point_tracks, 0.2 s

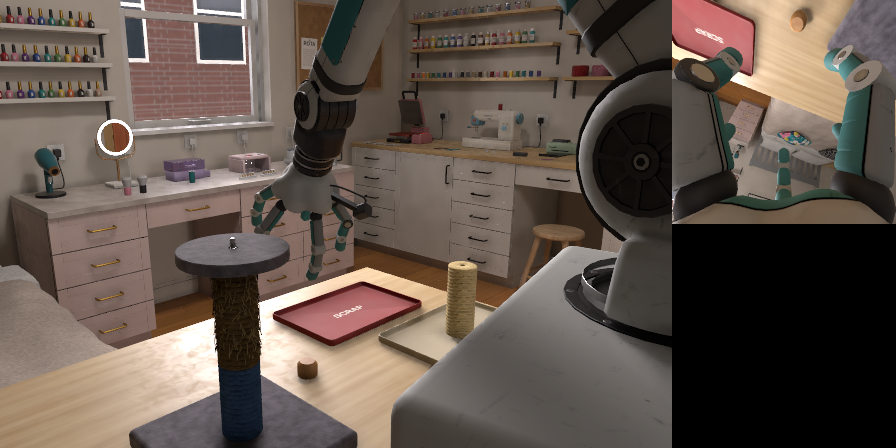R -68 27 930, -21 76 62, -97 -9 -22, 136, tips 0 -77 147, 72 -23 147, 44 61 147, -45 61 147, -72 -24 147. Camera 519, -1 -97 -25
0: (307.3, 180.6, 0.856)
1: (339.7, 243.1, 0.947)
2: (246.6, 234.8, 0.913)
3: (0.000, -0.077, 0.147)
4: (0.072, -0.023, 0.147)
5: (0.044, 0.061, 0.147)
6: (-0.045, 0.061, 0.147)
7: (-0.072, -0.024, 0.147)

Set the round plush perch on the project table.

0: (302.8, 147.3, 0.829)
1: (341.6, 217.8, 0.919)
2: (233.2, 204.0, 0.882)
3: (0.000, -0.088, 0.147)
4: (0.083, -0.027, 0.147)
5: (0.051, 0.070, 0.147)
6: (-0.051, 0.070, 0.147)
7: (-0.083, -0.027, 0.147)
